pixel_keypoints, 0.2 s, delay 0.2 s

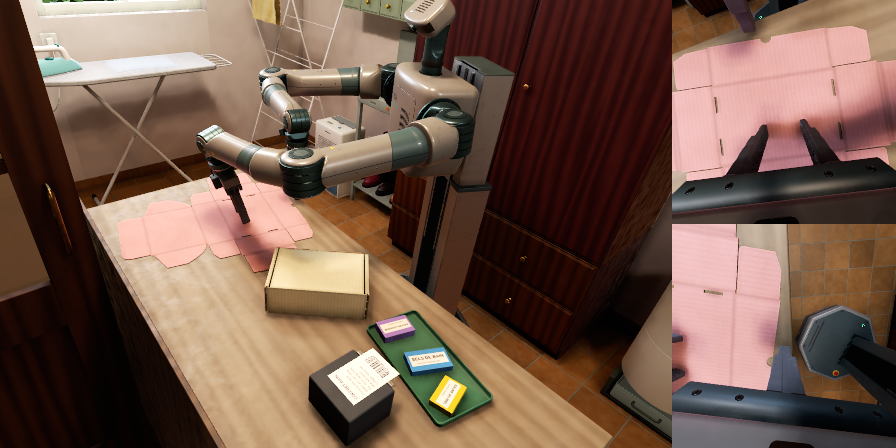R -131 -96 1480, -6 83 55, 90 -20 40, 0. L -292 -32 1377, 18 75 63, 44 52 -73, 60. Base. Camera 767, 6 -83 -55

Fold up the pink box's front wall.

R457413502452463500461460503 L393443506411500503402479508 B500500500
